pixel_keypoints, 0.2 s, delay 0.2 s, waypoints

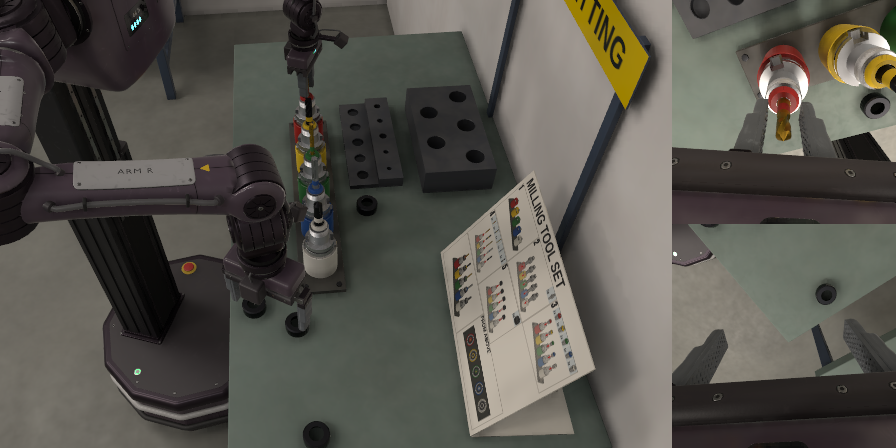R -103 129 1009, 0 63 78, 90 35 -28, 110. L -70 -327 1544, 1 63 78, -31 74 -60, 29. Base. Camera 1174, -1 -63 -78

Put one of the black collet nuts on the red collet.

R427556499398599500470647499 L468223493 B500500500
